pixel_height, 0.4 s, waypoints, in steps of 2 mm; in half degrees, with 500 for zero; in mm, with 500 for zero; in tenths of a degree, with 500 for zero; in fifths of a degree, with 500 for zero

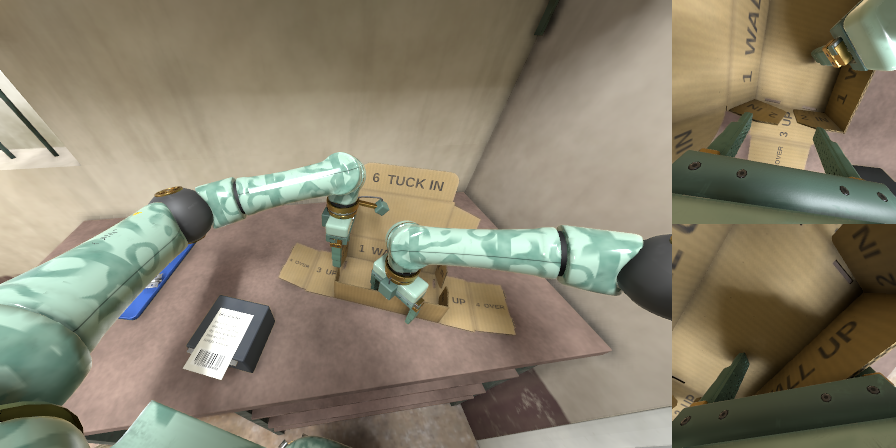R 135 512 273, 1 100 0, 64 -1 -77, 98. L 14 434 375, 0 100 -4, -26 -4 -96, 82. Base. Head 15 43. Camera 1377, 0 68 73, 100 0 0

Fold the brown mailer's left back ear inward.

R390303426496500497501 L339257462503500499488 B500500500
